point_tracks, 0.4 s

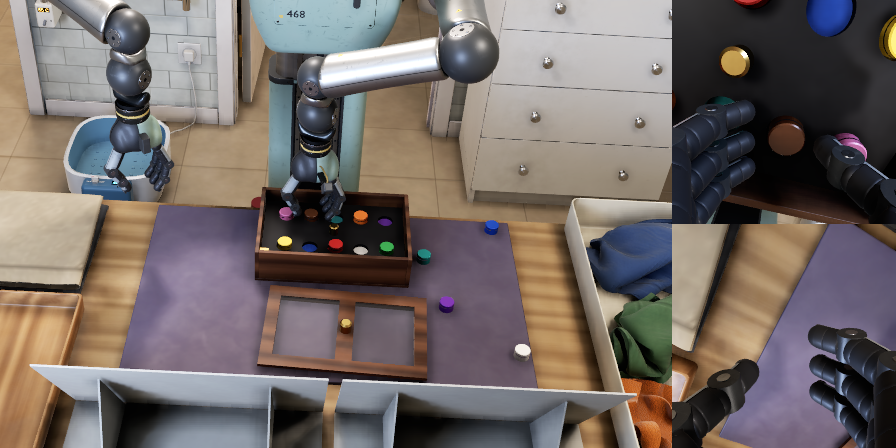R -368 -82 1803, -5 76 65, 86 -29 41, 35, tips 0 -27 145, 23 26 147, 0 26 147, -23 25 147. L -48 -33 1931, -6 75 66, -97 10 -20, 41, tips 0 31 145, 23 -29 147, 0 -28 146, -23 -28 147. Base. Camera 1314, 6 -76 -65
0: (133.6, 126.7, 1.725)
1: (124.9, 183.5, 1.791)
2: (152.8, 175.4, 1.814)
3: (0.000, -0.027, 0.145)
4: (0.023, 0.026, 0.147)
5: (0.000, 0.026, 0.147)
6: (-0.023, 0.025, 0.147)
10: (314.0, 159.1, 1.852)
11: (296.4, 208.0, 1.925)
12: (326.2, 205.1, 1.937)
13: (0.000, 0.031, 0.145)
14: (0.023, -0.029, 0.147)
15: (0.000, -0.028, 0.146)
16: (-0.023, -0.028, 0.147)
base: (0.000, 0.000, 0.000)

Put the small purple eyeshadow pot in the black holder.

0: (133.8, 126.6, 1.725)
1: (125.0, 183.4, 1.791)
2: (152.9, 175.3, 1.814)
6: (-0.023, 0.026, 0.147)
10: (327.2, 145.8, 1.806)
11: (309.5, 197.2, 1.877)
12: (339.0, 192.9, 1.892)
13: (0.000, 0.030, 0.145)
14: (0.023, -0.028, 0.147)
